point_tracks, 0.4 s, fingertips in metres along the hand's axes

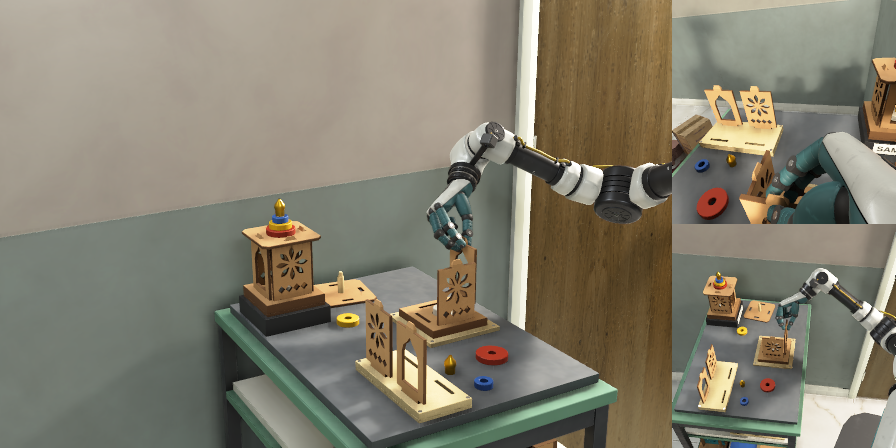R 244 36 1717, 28 89 -36, -91 14 -38, 1, tips 15 39 124, 25 54 126, 6 55 125, -10 38 59, -21 39 54. Base. Camera 748, -2 -95 -31
0: (441.1, 187.2, 1.760)
1: (466.0, 240.8, 1.721)
2: (456.8, 242.3, 1.713)
3 thumb: (0.015, 0.039, 0.124)
4 index: (0.025, 0.054, 0.126)
5 middle: (0.006, 0.055, 0.125)
6 ring: (-0.010, 0.038, 0.059)
7 little: (-0.021, 0.039, 0.054)
base: (0.000, 0.000, 0.000)

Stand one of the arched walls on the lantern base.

0: (441.2, 191.6, 1.763)
1: (465.7, 245.2, 1.724)
2: (456.8, 246.7, 1.716)
3 thumb: (0.017, 0.060, 0.116)
4 index: (0.022, 0.044, 0.122)
5 middle: (0.005, 0.046, 0.120)
7 little: (-0.020, 0.039, 0.053)
